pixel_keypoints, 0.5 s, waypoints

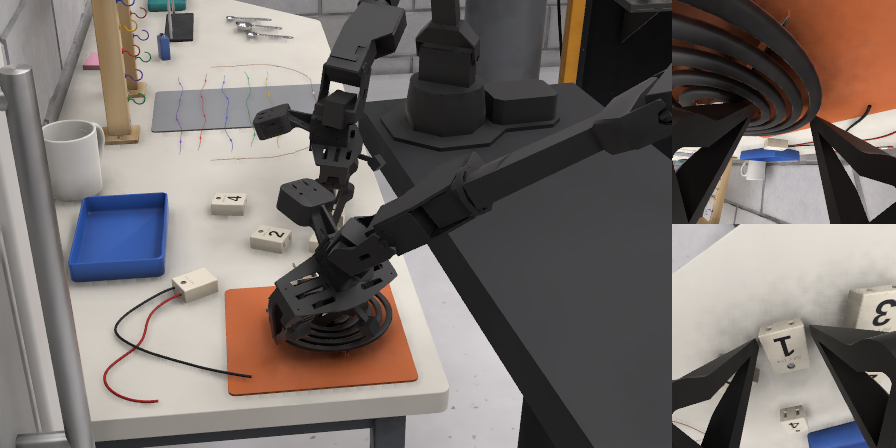R -6 -17 1308, -10 88 47, -9 46 -88, 50. L -44 113 1058, -48 53 70, -71 23 -66, 52. Camera 639, 0 -87 -49

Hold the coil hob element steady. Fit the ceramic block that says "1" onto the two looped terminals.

R504359500496469492494490509 L512570501442662507477641495
